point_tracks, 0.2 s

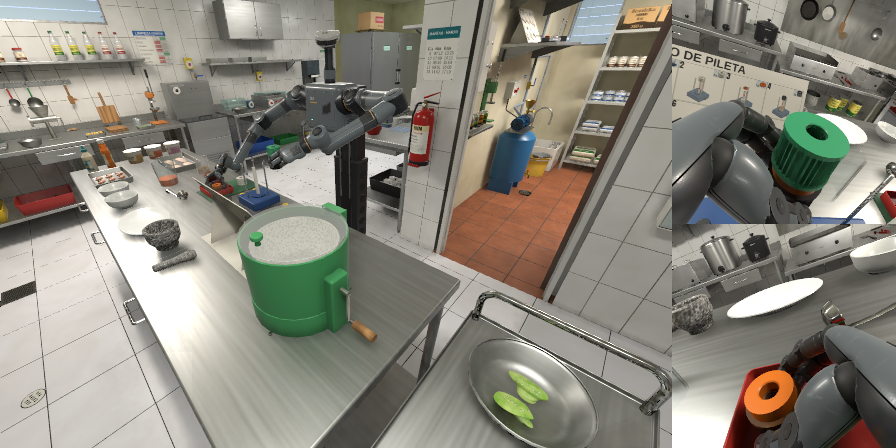R -669 -201 1568, 44 84 -32, -86 29 -42, 54, tips 17 8 124, 26 78 125, 6 78 125, -14 43 56. L -258 -273 1214, -66 27 70, 56 -44 70, 49, tips 17 -12 123, 26 -79 125, 6 -77 125, -14 -43 56. Base. Camera 656, -3 -86 -51
0: (209.3, 170.4, 1.607)
1: (222.4, 185.5, 1.584)
2: (208.7, 188.7, 1.553)
3: (0.017, 0.008, 0.124)
4: (0.026, 0.078, 0.125)
5: (0.006, 0.078, 0.125)
6: (-0.014, 0.043, 0.056)
10: (290.6, 147.1, 1.129)
11: (281.0, 157.7, 1.238)
12: (269.7, 162.3, 1.189)
13: (0.017, -0.012, 0.123)
14: (0.026, -0.079, 0.125)
15: (0.006, -0.077, 0.125)
16: (-0.014, -0.043, 0.056)
base: (0.000, 0.000, 0.000)

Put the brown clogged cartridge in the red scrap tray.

0: (208.9, 169.1, 1.603)
1: (222.9, 184.1, 1.582)
2: (207.5, 187.6, 1.547)
3: (0.017, 0.003, 0.124)
4: (0.027, 0.085, 0.125)
5: (0.006, 0.085, 0.125)
6: (-0.014, 0.042, 0.058)
10: (290.6, 147.0, 1.129)
11: (279.9, 158.1, 1.232)
12: (271.0, 161.7, 1.194)
13: (0.019, -0.034, 0.120)
14: (0.026, -0.068, 0.123)
15: (0.005, -0.066, 0.122)
16: (-0.013, -0.043, 0.056)
